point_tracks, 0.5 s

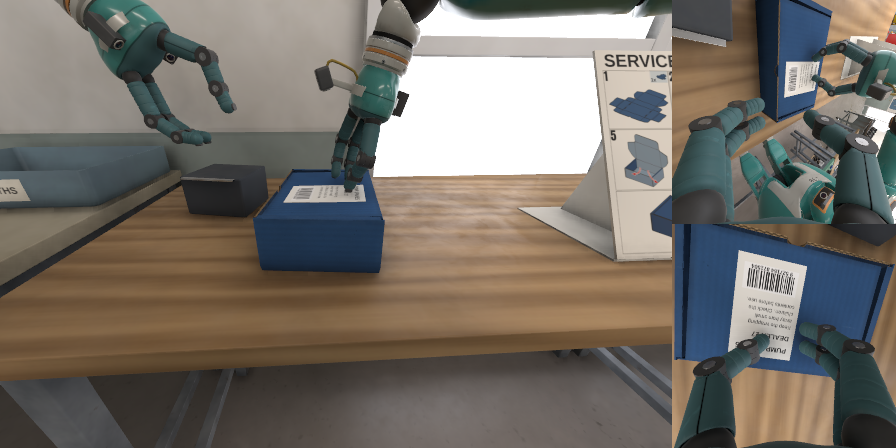R 17 -75 398, -29 84 45, -18 -52 84, 33, tips 0 -25 145, 12 25 147, -12 25 146. L -168 -139 338, 66 69 30, 75 -58 -32, 43, tips 0 31 146, 12 -29 147, -12 -29 147. Base. Head -1 26. Camera 200, 0 -90 -44
0: (374.0, 91.8, 0.344)
1: (349.9, 181.0, 0.376)
2: (342.6, 168.9, 0.420)
3: (0.000, -0.025, 0.145)
4: (0.012, 0.025, 0.147)
5: (-0.012, 0.025, 0.146)
10: (126.6, 35.2, 0.303)
11: (222.8, 100.3, 0.328)
12: (194.6, 134.0, 0.348)
13: (0.000, 0.031, 0.146)
14: (0.012, -0.029, 0.147)
15: (-0.012, -0.029, 0.147)
base: (0.000, 0.000, 0.000)
head: (-0.017, 0.452)

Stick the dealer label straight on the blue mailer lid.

0: (387.1, 71.7, 0.331)
1: (360.3, 167.0, 0.358)
2: (349.8, 153.2, 0.413)
3: (0.000, -0.033, 0.146)
4: (0.012, 0.031, 0.147)
5: (-0.012, 0.031, 0.146)
10: (127.7, 35.7, 0.304)
11: (223.4, 100.5, 0.329)
12: (195.3, 134.2, 0.349)
